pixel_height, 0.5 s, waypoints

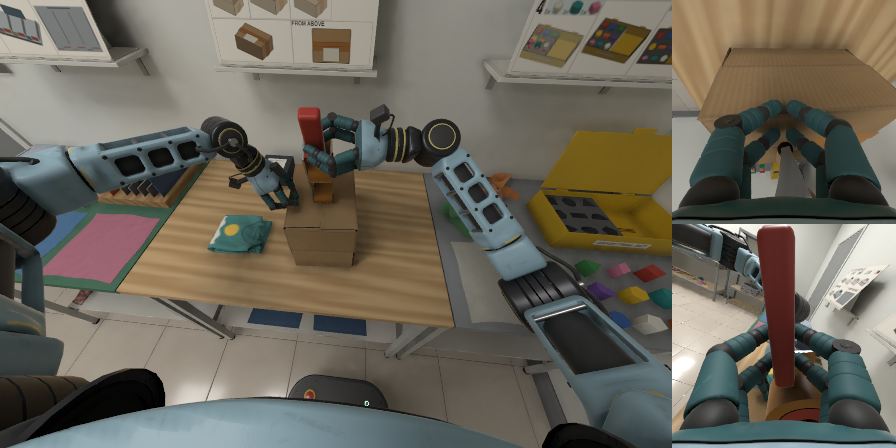R -42 240 372, -100 4 3, 1 -41 91, 15, tips 19 -17 130, 19 15 131, -19 16 130, -19 -16 131. L -127 436 427, 39 91 14, -4 -13 99, 4, tips 18 10 131, 19 -10 131, -19 -12 132, -19 10 131. Base. Head 6 52. Camera 640, 0 79 62, 100 0 0

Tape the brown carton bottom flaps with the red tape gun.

R312151397501500500485t500525488i499465478m499461474r499537475 L288200201500500501501t500500500i500500500m500496501r500500500 B500500500
